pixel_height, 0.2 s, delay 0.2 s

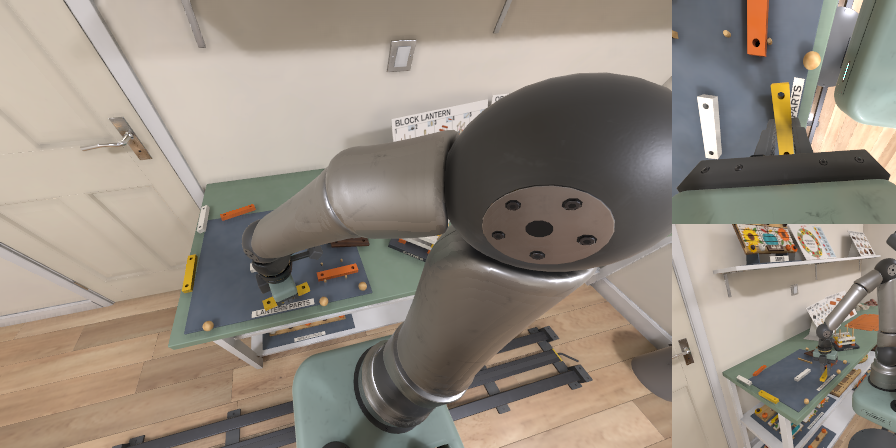R -124 539 234, 0 100 -1, 44 0 -90, 21. Base. Camera 588, 0 75 66, 100 0 0

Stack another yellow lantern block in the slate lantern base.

R299281075501494500479
